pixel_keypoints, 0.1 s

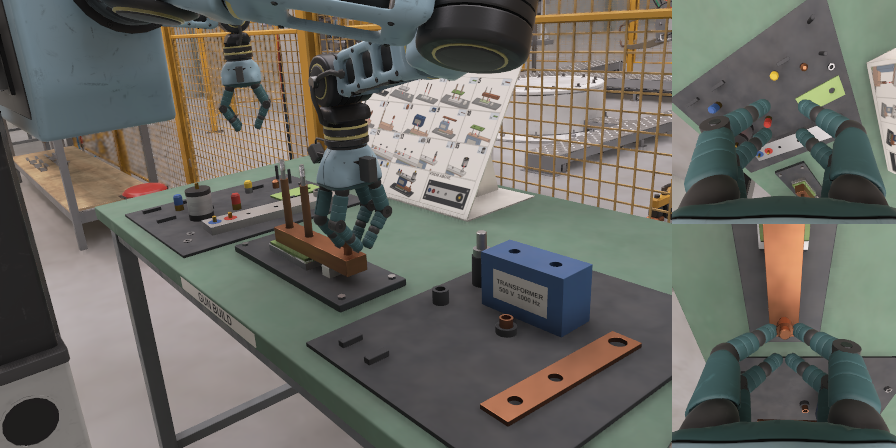R 26 21 853, 8 94 33, 81 -25 52, 14, tips 18 -14 131, 19 16 131, -19 9 129, -19 -9 129. L -193 -222 1328, 9 94 33, 99 -12 6, 28, tips 19 22 131, 19 -22 131, -19 -22 131, -19 22 131. Base. Camera 381, -9 -94 -33

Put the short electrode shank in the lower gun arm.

R511401501512527506524522497t500505499i500492498m500500500r500500500 L404264500t500500500i500500500m500499500r500500501 B500500500
